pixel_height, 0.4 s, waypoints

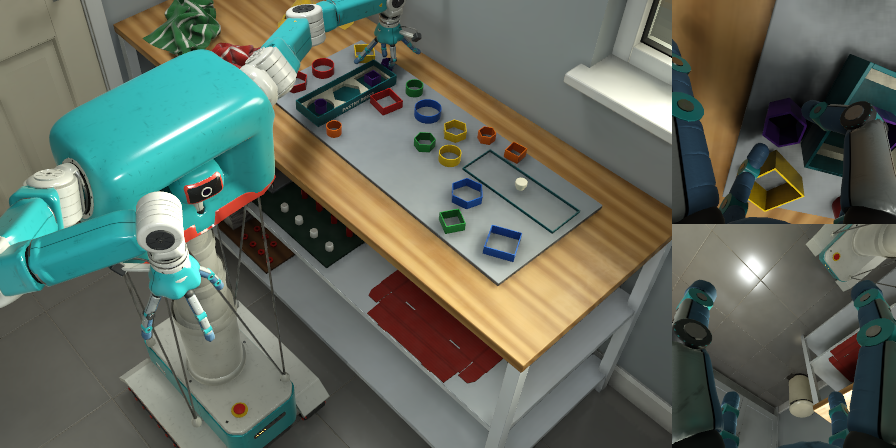R -270 1072 772, 0 100 0, 74 0 67, 126, tips 0 -73 123, 72 0 123, 0 72 123, -72 0 123. L 131 1412 1907, 0 100 0, 25 0 -97, 43, tips 0 28 123, 93 0 112, 0 -28 123, -95 0 110. Base. Camera 1459, -1 75 67, 100 2 0

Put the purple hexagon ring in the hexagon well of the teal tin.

R182307387t500500500 L387060039500500500490t500495500i504500497m500505500r499500499 B500500500
